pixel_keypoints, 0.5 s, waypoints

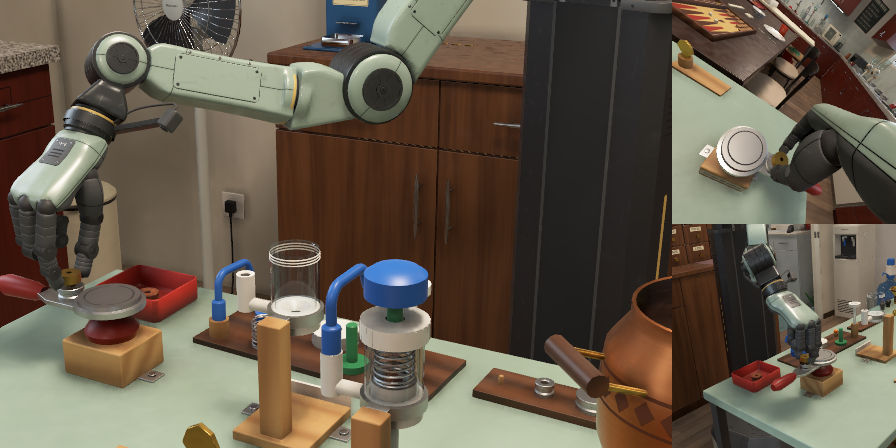R -325 55 1208, 0 95 32, -55 27 -79, 10, tips 20 36 149, 21 78 151, 8 53 85, -14 50 75. Camera 563, 0 -95 -33

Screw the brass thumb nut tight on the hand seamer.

R226424500245559502223571498t490497499i510502499m500500499r500500500
